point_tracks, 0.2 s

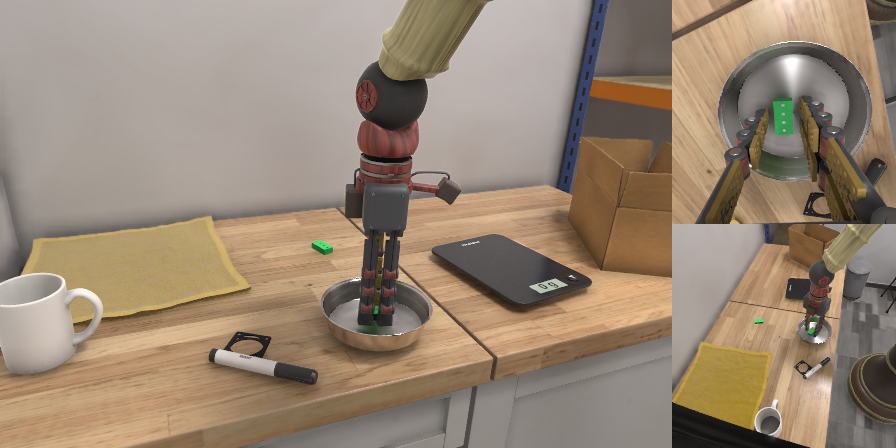R 52 106 682, -4 92 38, 1 38 -92, 34. Camera 390, 2 -93 -37
0: (380.1, 219.5, 0.636)
1: (371.9, 290.9, 0.707)
2: (375.0, 311.8, 0.657)

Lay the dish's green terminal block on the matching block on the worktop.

0: (379.8, 219.5, 0.636)
1: (372.0, 294.0, 0.699)
2: (374.1, 308.1, 0.665)
